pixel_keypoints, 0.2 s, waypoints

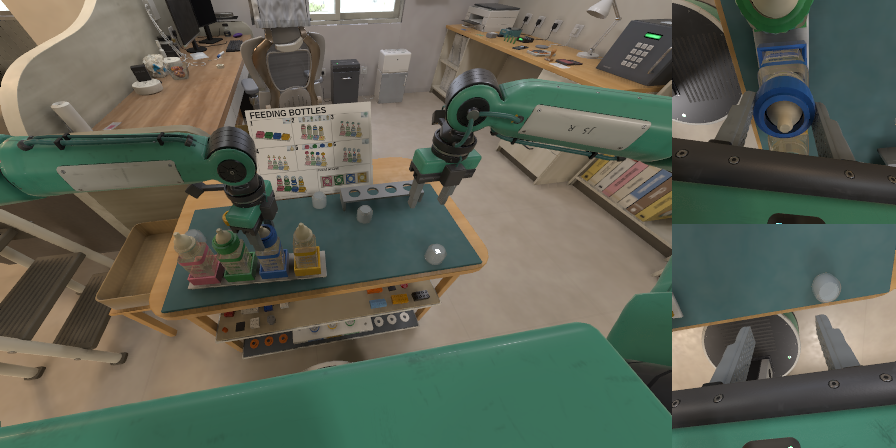R 205 -54 501, 0 64 77, 99 -12 11, 61. L -166 25 518, -1 64 77, 16 -76 63, 55. Base. Camera 1287, 0 -64 -76

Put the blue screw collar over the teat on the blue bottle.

R611392500 L413460504433499499423534508 B500500500
